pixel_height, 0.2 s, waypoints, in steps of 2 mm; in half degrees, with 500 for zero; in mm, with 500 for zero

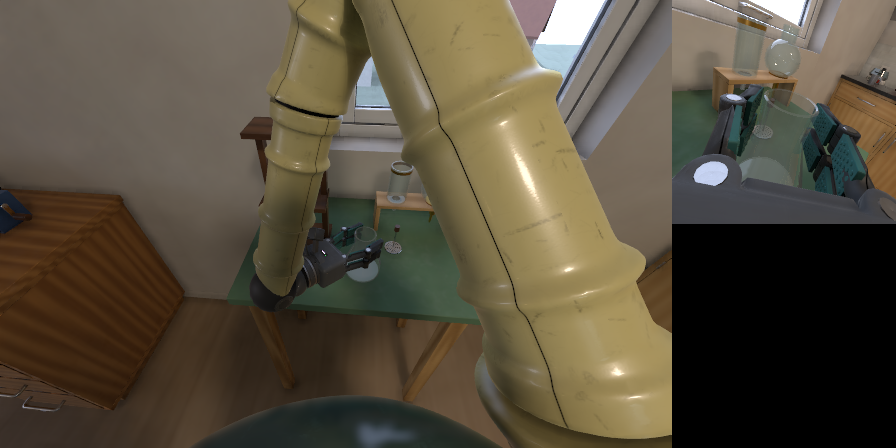R 67 431 414, 80 9 60, 60 0 -80, 55. Camera 1359, 0 67 74, 100 0 0

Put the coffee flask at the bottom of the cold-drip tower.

R364239466500500500488
